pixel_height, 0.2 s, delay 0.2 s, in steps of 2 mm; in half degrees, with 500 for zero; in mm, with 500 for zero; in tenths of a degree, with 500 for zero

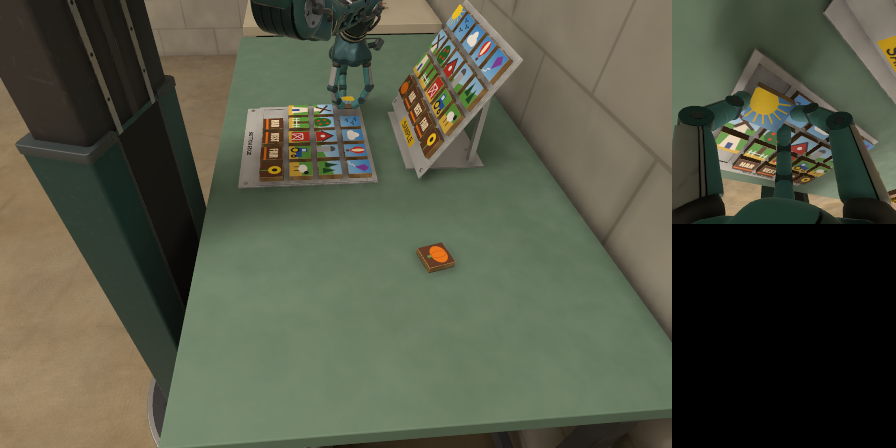R 35 506 951, -3 99 -14, 21 -13 -97, 41, tips 0 -52 154, 15 9 151, -16 9 152. Base. Camera 1378, 1 69 72, 100 -1 0

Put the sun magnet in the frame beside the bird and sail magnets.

R348102431497514499485t500508499i499499500m500499500
